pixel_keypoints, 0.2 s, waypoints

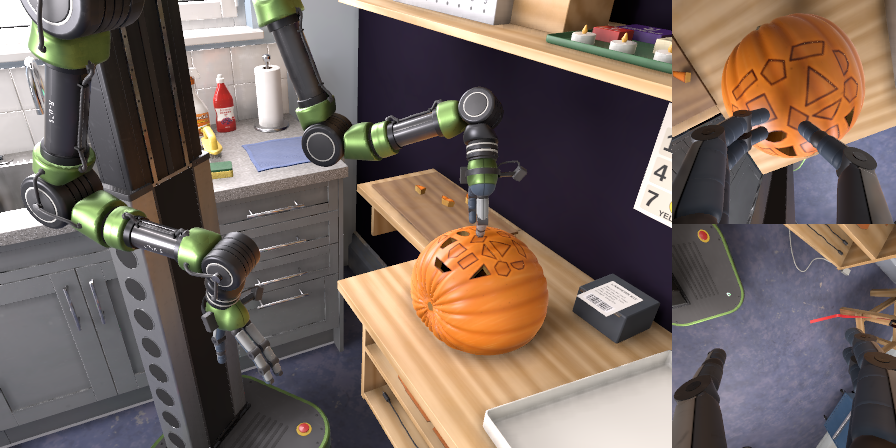R -170 264 944, 25 91 32, 76 2 -65, 126, tips 0 -75 146, 12 74 147, -12 74 147. L 302 -1 1056, 11 83 55, -14 56 -81, 32, tips 0 25 146, 12 -24 147, -12 -25 147. Base. Camera 778, -1 -86 -52

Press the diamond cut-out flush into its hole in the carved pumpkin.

R389625500386696500435719500i500500500m500500500 L643431512641513514640495509t500500500i500500500m500501500 B500500500
